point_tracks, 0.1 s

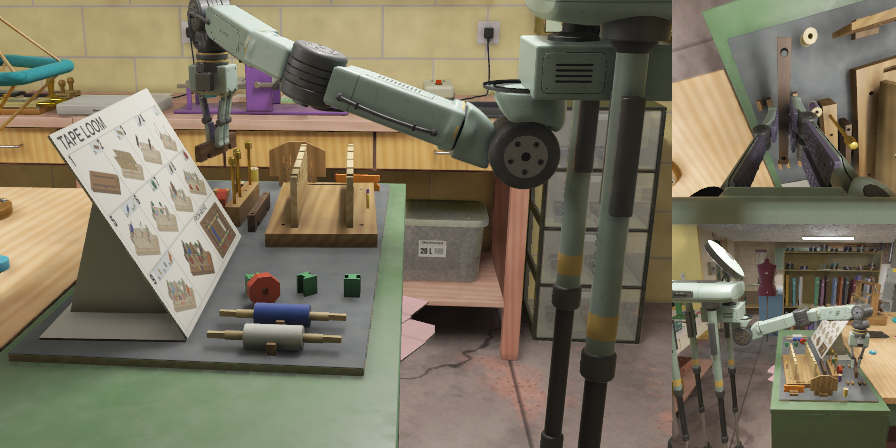R -247 -178 1645, 0 95 30, 95 9 -31, 12. Base. Camera 1306, 0 -96 -29
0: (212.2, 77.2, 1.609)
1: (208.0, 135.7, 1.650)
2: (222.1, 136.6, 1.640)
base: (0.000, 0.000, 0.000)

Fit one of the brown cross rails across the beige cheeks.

0: (221.6, 65.8, 1.598)
1: (218.9, 124.8, 1.640)
2: (229.7, 126.0, 1.628)
